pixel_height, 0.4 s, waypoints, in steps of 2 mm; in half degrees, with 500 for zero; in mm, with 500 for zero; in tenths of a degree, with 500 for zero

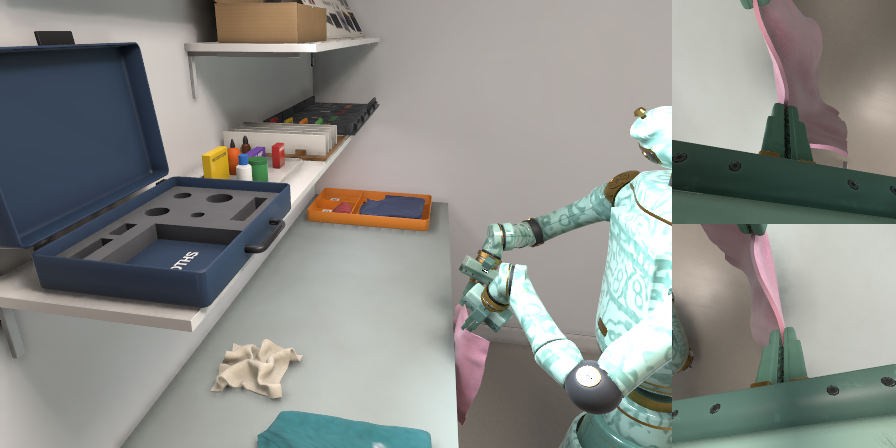R 366 710 1141, -44 87 -23, -89 -40 19, 3. L 343 713 1025, -30 87 38, 68 48 -56, 3. Base. Camera 1606, 0 38 92, 100 0 0

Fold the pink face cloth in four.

R455304442500500500497 L457330439501498499499 B500500500
